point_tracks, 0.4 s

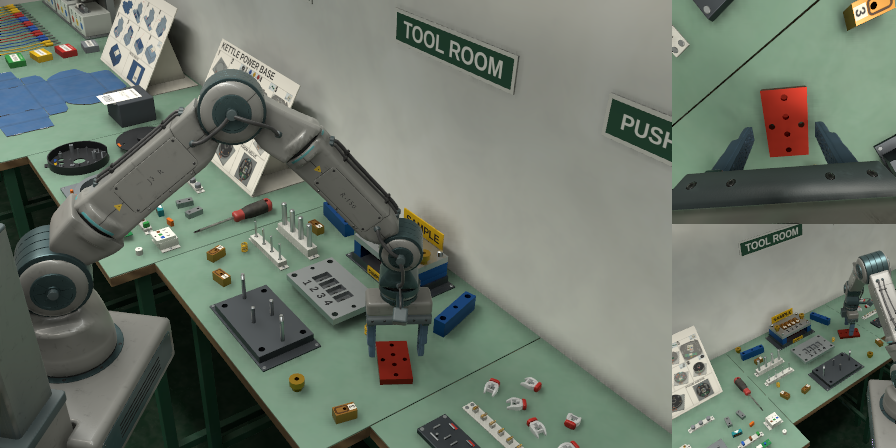R 108 223 1339, 1 84 54, -100 2 -2, 76. Base. Camera 943, 0 -85 -53
0: (397.8, 294.1, 1.275)
1: (422.0, 346.6, 1.340)
2: (368.5, 348.0, 1.338)
base: (0.000, 0.000, 0.000)

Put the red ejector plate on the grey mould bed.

0: (395.4, 301.7, 1.283)
1: (419.6, 353.5, 1.348)
2: (366.4, 354.9, 1.346)
